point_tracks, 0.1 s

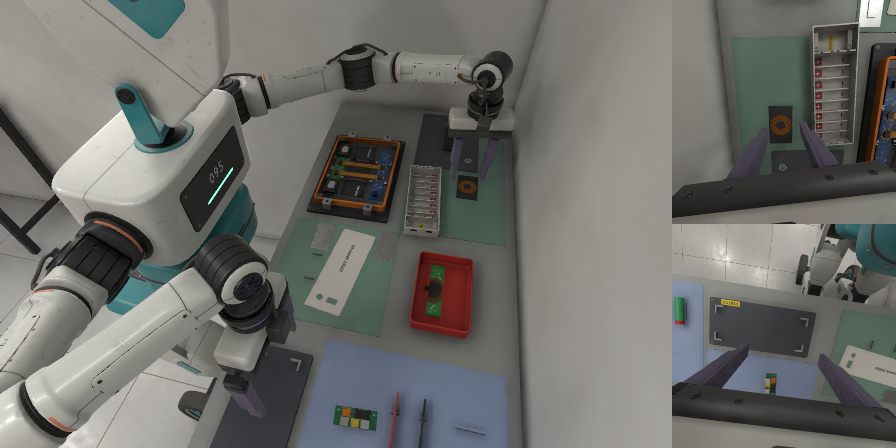R -97 220 633, 6 66 75, 25 -73 63, 128. L 319 -123 976, 6 67 74, -99 -5 12, 58. Base. Camera 1519, -6 -66 -75
0: (256.9, 327.2, 0.544)
1: (255.1, 412.0, 0.586)
2: (288.1, 321.5, 0.680)
10: (477.1, 130.3, 0.887)
11: (450.4, 171.4, 0.981)
12: (483.6, 172.6, 0.971)
base: (0.000, 0.000, 0.000)

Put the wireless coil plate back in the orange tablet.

0: (257.0, 327.3, 0.544)
1: (255.1, 412.0, 0.586)
2: (288.1, 321.5, 0.680)
10: (478.1, 136.3, 0.898)
11: (452.0, 175.0, 0.995)
12: (485.0, 178.7, 0.979)
